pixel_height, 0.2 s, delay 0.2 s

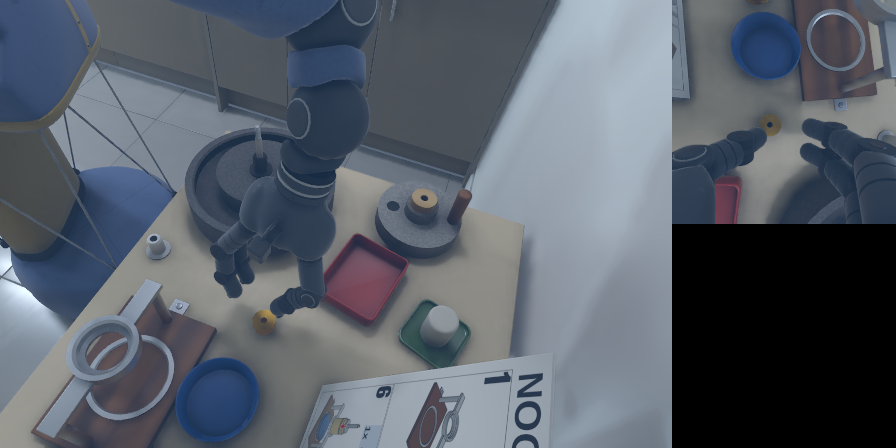R -58 510 268, -27 94 -20, -86 -15 49, 38, tips 0 -31 177, 15 29 178, -15 30 178. Camera 577, 6 80 60, 100 -8 0

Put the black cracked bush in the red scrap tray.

R259279090504512492492t500506499i500496499m500494499
